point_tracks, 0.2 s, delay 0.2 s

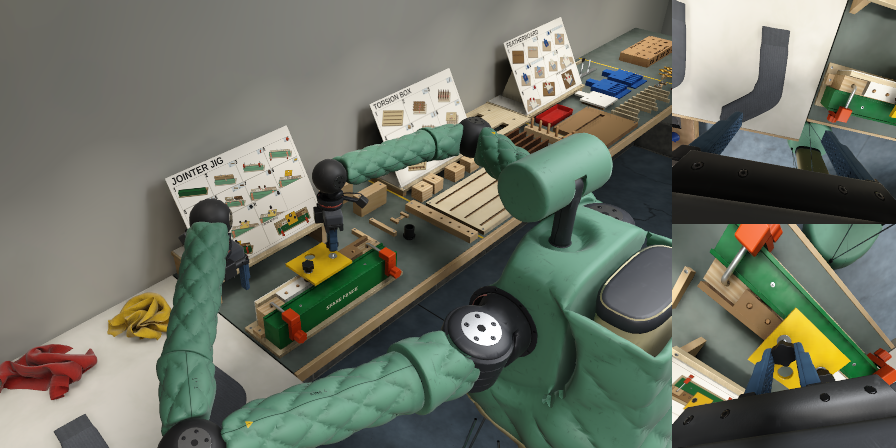R -10 50 1831, 3 82 57, 17 56 -81, 28. L -250 161 1505, 3 82 57, 72 -42 56, 110. Base. Camera 1264, -3 -82 -58
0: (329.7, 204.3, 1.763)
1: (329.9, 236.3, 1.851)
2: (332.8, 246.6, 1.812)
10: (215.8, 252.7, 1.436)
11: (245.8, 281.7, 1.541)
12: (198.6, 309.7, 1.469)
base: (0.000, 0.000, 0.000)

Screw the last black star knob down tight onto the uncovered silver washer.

0: (330.0, 205.3, 1.763)
1: (330.5, 238.6, 1.846)
2: (332.6, 245.9, 1.818)
10: (215.8, 252.7, 1.436)
11: (245.9, 281.7, 1.541)
12: (198.6, 309.7, 1.469)
